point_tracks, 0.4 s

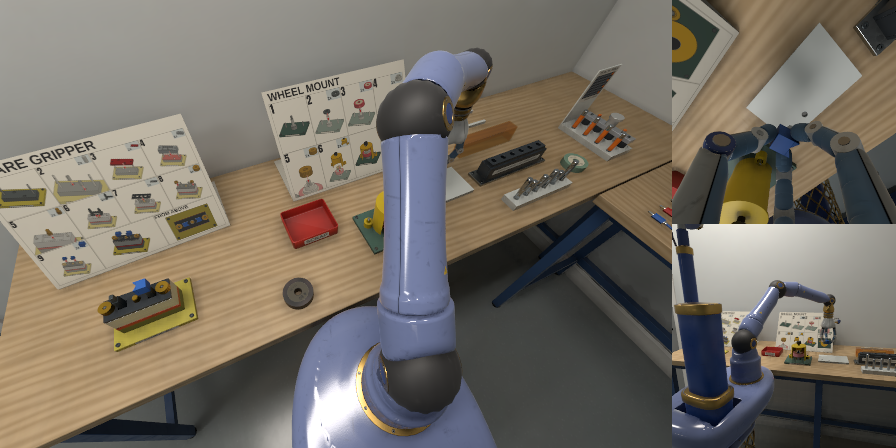R 275 -167 796, 0 58 81, 61 64 -46, 19, tips 0 -17 146, 15 8 146, -16 9 146. Base. Head -14 54. Camera 667, 0 -59 -81
0: (450.2, 123.6, 0.698)
1: (430.7, 157.5, 0.805)
2: (441.8, 165.4, 0.787)
3: (0.000, -0.017, 0.146)
4: (0.015, 0.008, 0.146)
5: (-0.016, 0.009, 0.146)
base: (0.000, 0.000, 0.000)
head: (-0.246, 0.943)

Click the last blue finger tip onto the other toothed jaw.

0: (411.5, 123.9, 0.660)
1: (397.7, 162.0, 0.761)
2: (405.5, 166.3, 0.752)
3: (0.000, -0.010, 0.143)
4: (0.004, 0.004, 0.141)
5: (-0.006, 0.005, 0.141)
